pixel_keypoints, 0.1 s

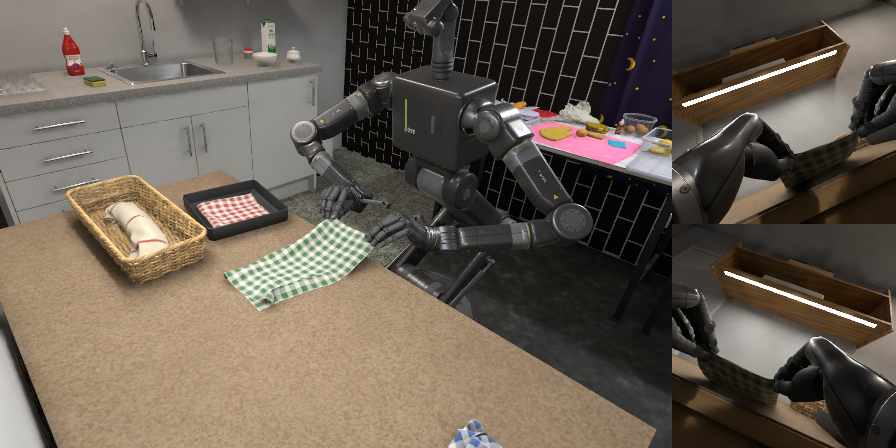R -7 -21 1140, -37 68 -63, -17 -72 -67, 0, tips 15 37 126, 21 50 126, 4 50 126, -13 47 122, -27 49 109. L 85 31 1055, -92 36 -13, 20 74 64, 0, tips 15 -36 126, 21 -49 125, 3 -50 127, -13 -47 122, -28 -49 109. Base. Camera 603, 4 -87 -50

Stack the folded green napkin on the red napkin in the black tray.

R511440493496487494495479494t501514496i499493498m500496498r500500500l500500500 L577485492534518494532509494t500486496i499507498m501506497r500500500l500499500 B500500500
